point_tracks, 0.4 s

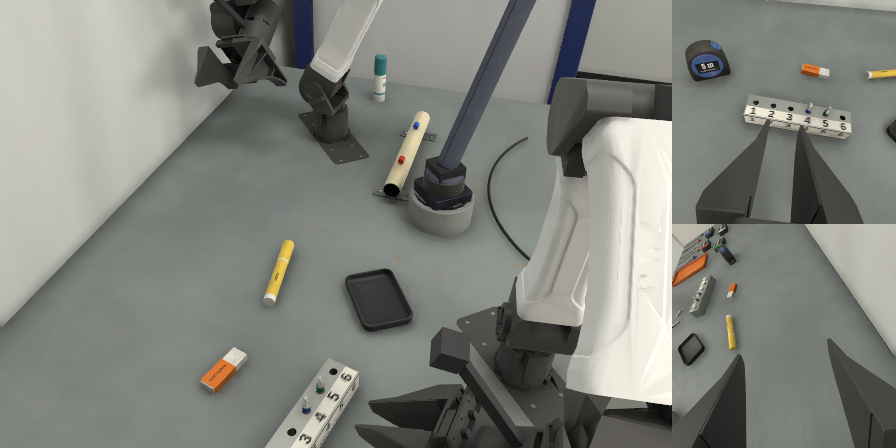R -189 -234 996, -25 88 -39, -89 -5 45, 75. L 34 171 544, -79 16 59, 45 -50 74, 26. Camera 613, 0 -78 -63
0: (240.4, 21.0, 1.043)
1: (241.6, 75.7, 0.974)
2: (193.9, 78.9, 1.017)
10: (503.7, 421.3, 0.473)
11: (384.3, 399.1, 0.561)
12: (363.1, 437.6, 0.527)

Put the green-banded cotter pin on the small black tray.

10: (485.7, 410.1, 0.471)
11: (382.6, 397.2, 0.569)
12: (353.1, 424.0, 0.535)
